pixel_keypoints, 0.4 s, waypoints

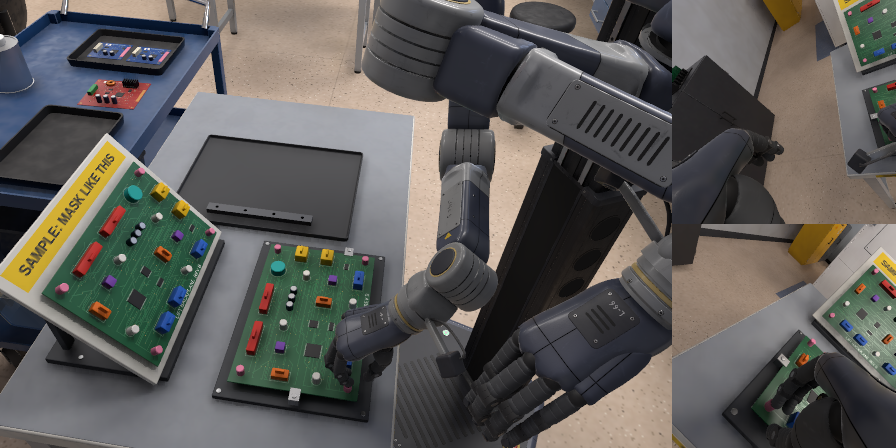R 33 226 769, -6 72 69, -100 0 -9, 15, tips 15 31 125, 23 60 124, 7 62 125, -10 40 65, -22 39 59. L 184 152 486, -4 71 70, 94 -21 26, 96, tips 15 12 123, 21 -106 124, 4 -106 125, -13 -107 122, -28 -104 102. Base. Camera 751, 4 -71 -70

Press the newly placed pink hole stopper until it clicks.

R529648487535716490509718490t500500500i502504502m500500500r500500501l500500500 L738630498743717498639770498 B500500500
